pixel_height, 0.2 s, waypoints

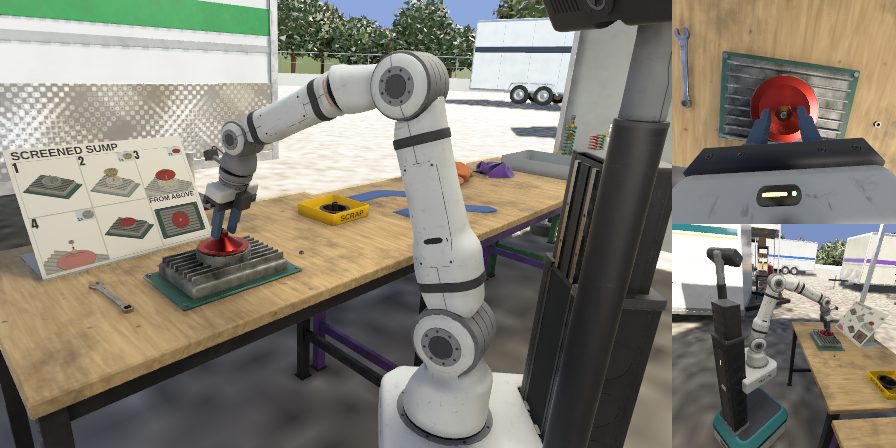R -239 350 970, -26 95 18, 56 0 83, 37. Base. Camera 461, 1 32 95, 100 -3 0

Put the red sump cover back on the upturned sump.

R223229110500500500507
